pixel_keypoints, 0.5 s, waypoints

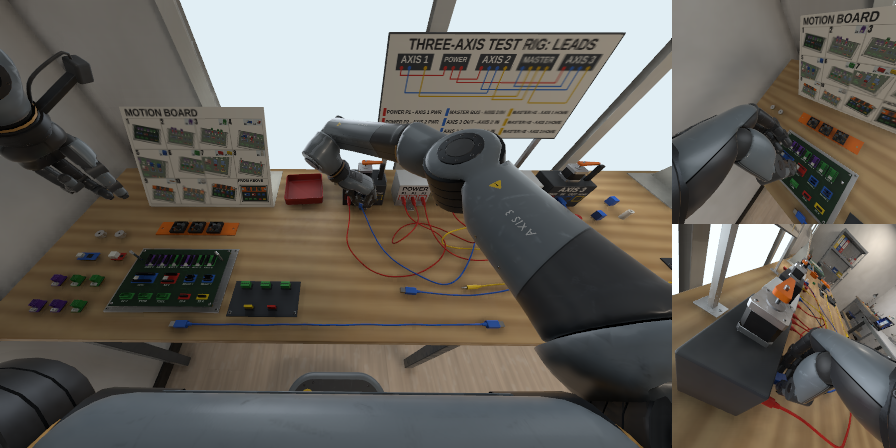R 77 -70 709, 6 61 79, 100 3 -10, 8, tips 13 36 123, 25 60 125, 6 60 126, -14 43 56. L -398 -62 401, 25 62 75, 88 18 -44, 20, tips 16 -28 124, 25 -65 124, 6 -65 124, -13 -41 66. Base. Camera 558, 0 -63 -78

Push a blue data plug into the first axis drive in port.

R524421489520466491526466492t508526488i499484494m500483491r500500500 L196353507284449505275445505t500500500i500499500m500499500r500500500 B500500501
